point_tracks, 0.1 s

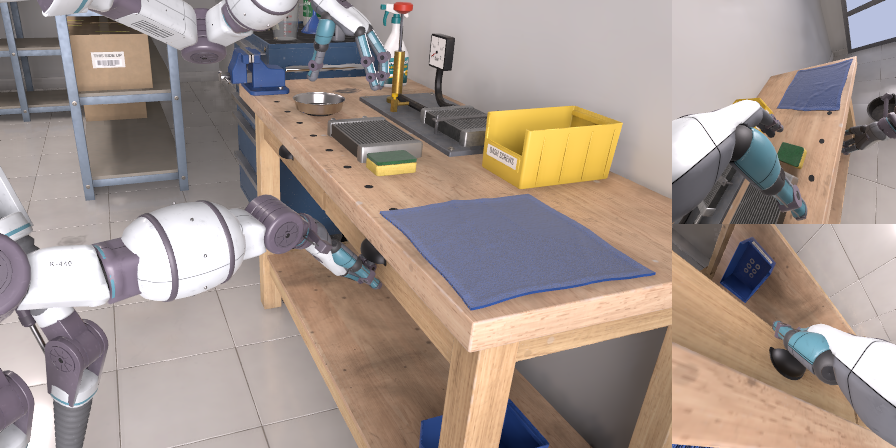R 80 23 1179, 81 -36 47, -2 78 62, 0, tips 83 118 99, 34 103 132, 8 108 139. L 17 -300 1203, -3 90 43, -91 -21 37, 119, tips 21 14 152, 30 -130 154, 6 -130 154. Camera 1324, 3 -90 -43
0: (326.1, 257.3, 1.122)
1: (375.1, 230.4, 1.173)
2: (374.5, 238.1, 1.186)
3: (0.083, 0.118, 0.099)
4: (0.034, 0.103, 0.132)
5: (0.008, 0.108, 0.139)
10: (345.4, 14.2, 1.152)
11: (312.8, 72.4, 1.229)
12: (374.9, 80.1, 1.178)
13: (0.021, 0.014, 0.152)
14: (0.030, -0.130, 0.154)
15: (0.006, -0.130, 0.154)

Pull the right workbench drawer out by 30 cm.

0: (319.0, 257.5, 1.117)
1: (368.4, 229.8, 1.167)
2: (368.0, 237.5, 1.180)
4: (0.033, 0.101, 0.131)
5: (0.007, 0.106, 0.139)
10: (345.7, 14.5, 1.152)
11: (313.1, 72.6, 1.229)
12: (375.2, 80.4, 1.178)
